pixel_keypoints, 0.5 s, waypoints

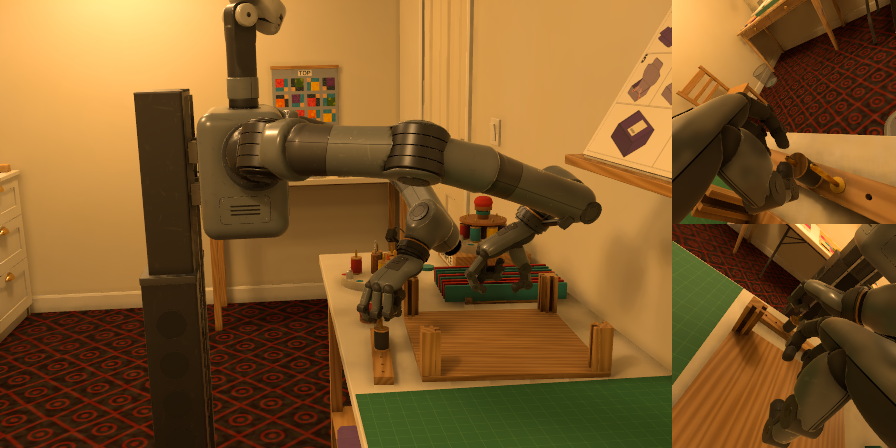R 306 128 1321, 2 98 22, -100 1 6, 29, tips 17 15 108, 27 78 109, 6 43 75, -13 40 66. L 88 191 1352, -5 99 15, 69 -7 72, 7, tips 17 -30 108, 25 -62 109, 6 -44 75, -13 -40 66. Base. Camera 560, -2 -98 -22

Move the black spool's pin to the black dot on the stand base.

R662508500675600500646600500t500499500i500500500m500500500r500500499 L548564502548653500541656503t500497500i500503500m500500499r500500500 B500500500
